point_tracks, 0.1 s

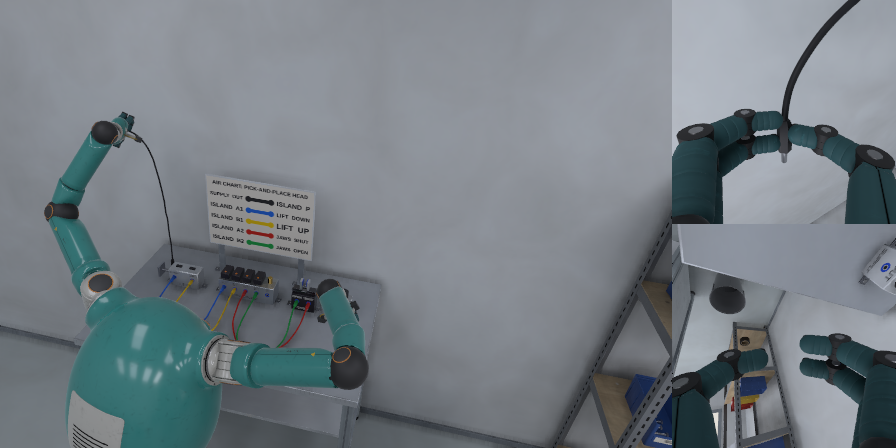R 64 327 1509, 35 59 73, -24 -70 67, 26, tips 0 -22 129, 12 21 131, -12 21 131. L -735 -330 1671, -15 -23 96, -42 90 15, 5, tips 0 12 129, 12 -9 132, -12 -10 131. Base. Camera 1258, 8 -85 -52
0: (342.4, 309.2, 1.421)
1: (357.1, 332.8, 1.493)
2: (353.2, 320.4, 1.524)
3: (0.000, -0.022, 0.129)
4: (0.012, 0.021, 0.131)
5: (-0.012, 0.021, 0.131)
10: (114.9, 130.1, 1.555)
11: (123.6, 131.9, 1.672)
12: (126.1, 125.3, 1.669)
13: (0.000, 0.012, 0.129)
14: (0.012, -0.009, 0.132)
15: (-0.012, -0.010, 0.131)
base: (0.000, 0.000, 0.000)

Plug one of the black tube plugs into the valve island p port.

0: (342.3, 309.2, 1.421)
1: (357.0, 332.8, 1.493)
2: (353.1, 320.4, 1.524)
10: (109.3, 119.1, 1.506)
11: (118.1, 117.4, 1.620)
12: (120.1, 111.9, 1.616)
13: (0.000, -0.003, 0.119)
14: (0.012, 0.005, 0.123)
15: (-0.012, 0.004, 0.123)
